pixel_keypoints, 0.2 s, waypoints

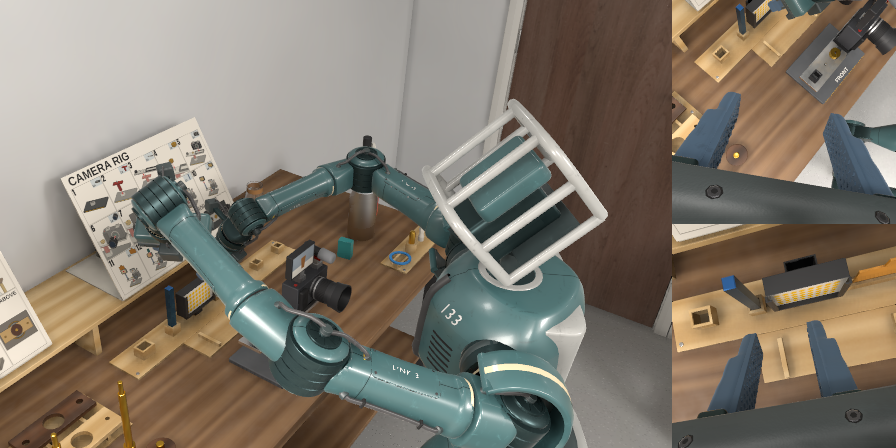R -280 99 1558, -49 54 68, 54 -43 72, 36. L -252 43 1182, -2 35 94, 100 7 0, 66. Base. Camera 1120, 5 -85 -53

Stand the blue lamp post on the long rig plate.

R395521501366573501381555501 L337498501376539501325533501 B503508512
